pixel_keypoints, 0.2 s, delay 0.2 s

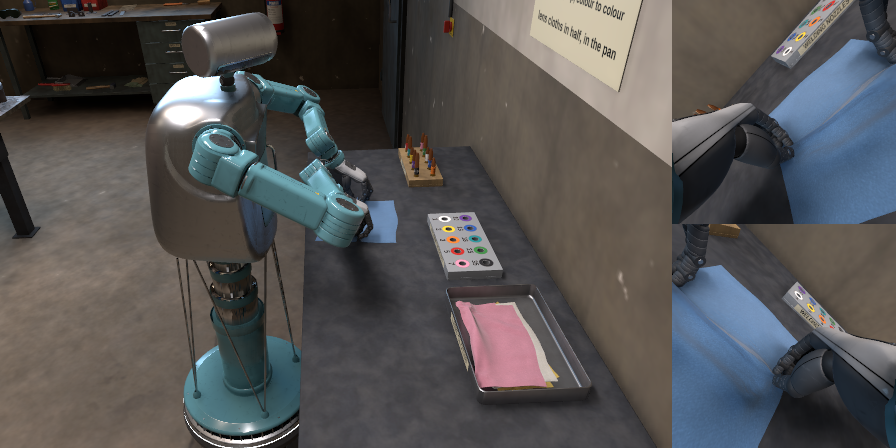R 55 27 1534, 2 85 53, 100 -1 -4, 1, tips 15 42 123, 21 54 125, 4 63 124. L 59 -76 1700, 2 85 52, -100 0 3, 5, tips 16 -48 122, 21 -61 124, 4 -74 124. Base. Camera 846, -3 -85 -52

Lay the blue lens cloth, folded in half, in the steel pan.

R518454497515508496519508497t501506498i499494497m500500500 L517409497515459497519459497t500495498i500504499m500500501 B500500500
